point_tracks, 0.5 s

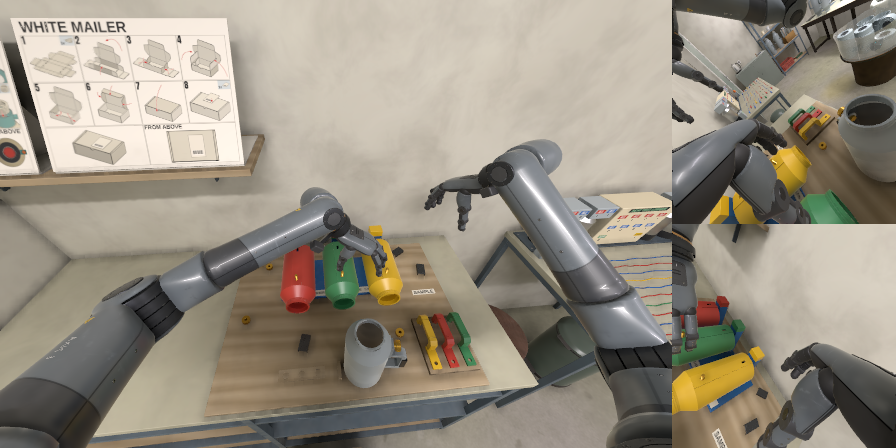R 295 -26 616, -1 75 66, -49 -58 65, 88, tips 17 -6 124, 28 99 125, 6 99 125, -17 99 122. L 64 119 619, 0 75 66, -100 -4 4, 87, tips 17 5 123, 28 -98 125, 6 -99 125, -17 -99 121. Base. Head -5 41. Camera 756, 0 -75 -66
0: (461.1, 173.5, 0.538)
1: (461.7, 225.1, 0.581)
2: (429.4, 203.0, 0.652)
3: (0.017, -0.006, 0.124)
4: (0.028, 0.099, 0.125)
5: (0.006, 0.099, 0.125)
6: (-0.017, 0.099, 0.122)
10: (362.2, 235.0, 0.540)
11: (338.8, 265.9, 0.621)
12: (378.5, 267.8, 0.617)
13: (0.017, 0.005, 0.123)
14: (0.028, -0.098, 0.125)
15: (0.006, -0.099, 0.125)
16: (-0.017, -0.099, 0.121)
base: (0.000, 0.000, 0.000)
head: (-0.086, 0.721)

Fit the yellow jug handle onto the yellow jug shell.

0: (456.3, 184.5, 0.558)
1: (457.3, 233.6, 0.601)
2: (426.3, 211.2, 0.672)
4: (0.029, 0.099, 0.125)
10: (362.2, 235.1, 0.541)
11: (338.8, 266.0, 0.622)
12: (378.5, 267.9, 0.618)
13: (0.017, 0.006, 0.124)
14: (0.028, -0.099, 0.125)
15: (0.006, -0.098, 0.125)
head: (-0.085, 0.721)
